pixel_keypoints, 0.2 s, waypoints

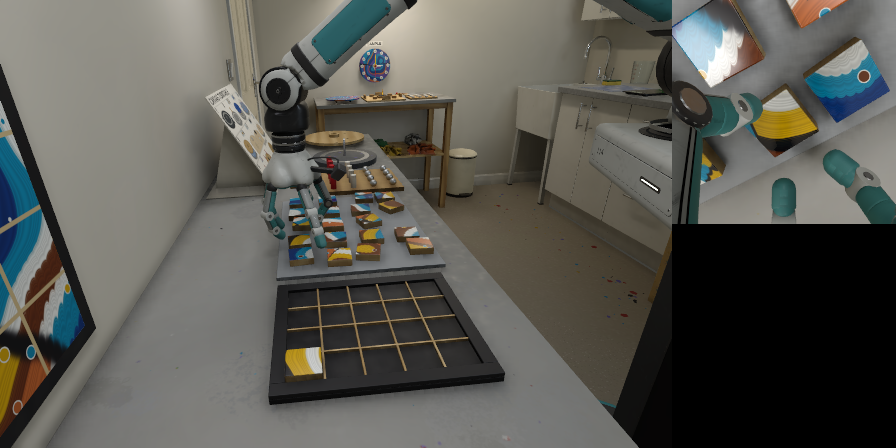R -77 3 756, 4 91 41, -99 9 -12, 57, tips 0 -36 147, 113 -37 129, 21 29 147, -21 29 147, -112 -36 130. Camera 364, -4 -91 -41

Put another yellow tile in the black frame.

R454414502480501503438507502t500500500i500500500m500500500r500500500l498499498
